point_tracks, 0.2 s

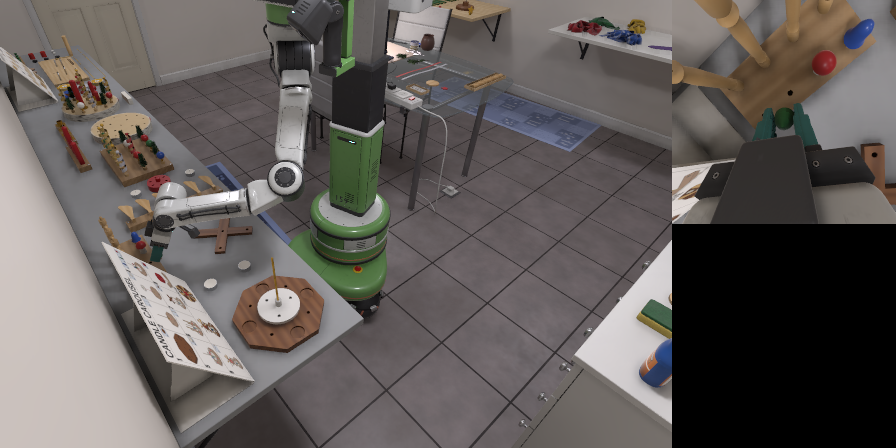R -558 92 1245, -42 73 54, -16 -65 75, 28. Base. Camera 1718, 1 -75 -66
0: (163.1, 224.7, 1.180)
1: (154.3, 258.2, 1.227)
2: (157.0, 247.3, 1.262)
base: (0.000, 0.000, 0.000)

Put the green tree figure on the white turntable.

0: (180.1, 223.9, 1.167)
1: (171.3, 254.5, 1.224)
2: (172.2, 249.9, 1.239)
